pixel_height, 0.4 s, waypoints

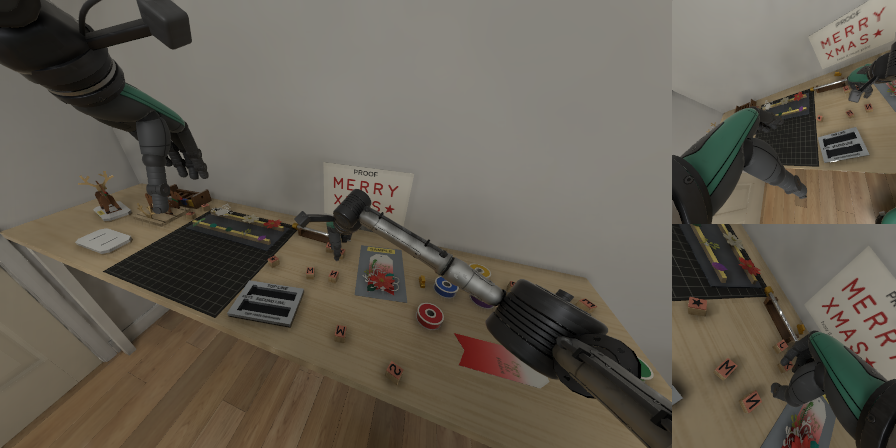R 1 410 498, 1 100 1, -19 -1 98, 19, tips 15 23 124, 15 70 125, 6 44 75, -10 40 66, -21 39 60. L -223 132 307, 0 100 0, 9 0 -100, 96, tips 15 12 123, 21 -106 124, 4 -106 125, -13 -107 122, -28 -104 102. Base. Head -5 26. Camera 475, 1 54 84, 100 -1 0

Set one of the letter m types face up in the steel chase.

R325251071500508500503t500498500i500502500m500500500r500500499l500500500 L182184344 B500500500
